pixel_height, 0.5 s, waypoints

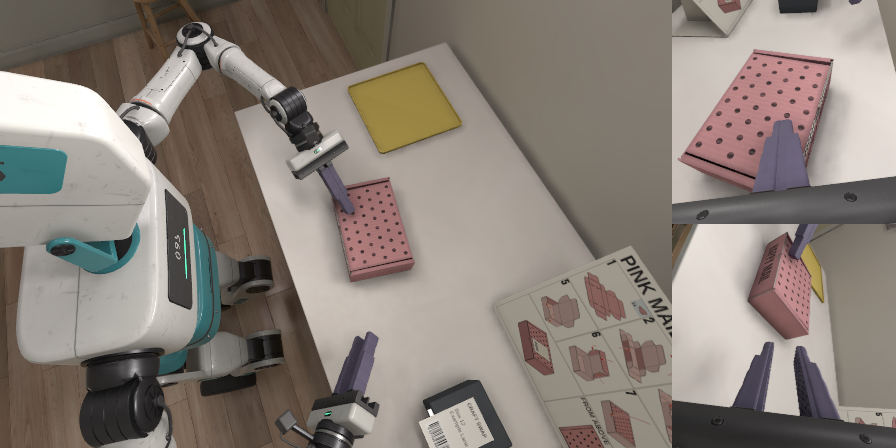R 28 752 59, 32 42 85, 60 -78 15, 26. L -2 784 360, 47 63 -62, -80 0 -60, 0. Base. Camera 863, -4 93 38, 100 4 0

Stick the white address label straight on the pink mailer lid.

R382416090509492466500 L347207072501500501501 B500500500
